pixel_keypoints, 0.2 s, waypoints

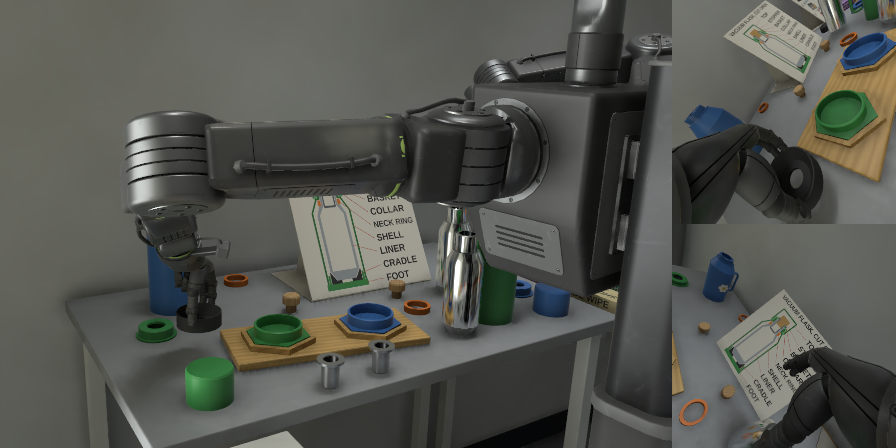R 204 -98 1319, -3 97 25, -76 -18 62, 81, tips 12 -11 103, 20 89 104, 5 90 106, -8 34 56, -18 33 50. L -216 135 1080, -3 97 25, -11 25 -96, 64, tips 12 -1 105, 20 -78 105, 5 -79 105, -8 -33 50, -17 -33 45. Base. Camera 501, 3 -97 -26

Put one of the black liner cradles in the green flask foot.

R607331500t500500500i500500500m500500500r500500500l500500500 L410495521405613528416591514t501483500i499511500m500507500r499500498l500499498 B500500500
